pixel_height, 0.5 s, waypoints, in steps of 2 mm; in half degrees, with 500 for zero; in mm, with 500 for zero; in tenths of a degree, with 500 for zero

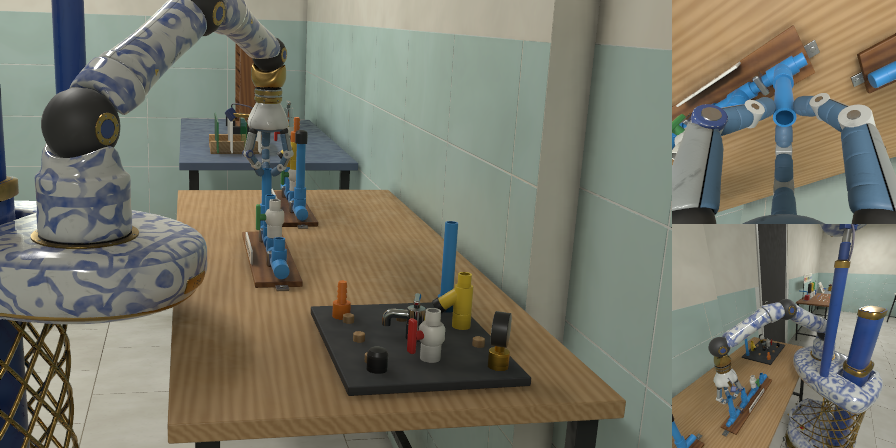R -140 334 1786, 0 100 2, 77 -1 64, 20, tips 0 -18 145, 17 9 145, -15 9 145. Base. Camera 1259, 1 25 97, 100 -3 0

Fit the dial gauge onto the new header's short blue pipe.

R282160479500500500542t500476501i519511501m480512501
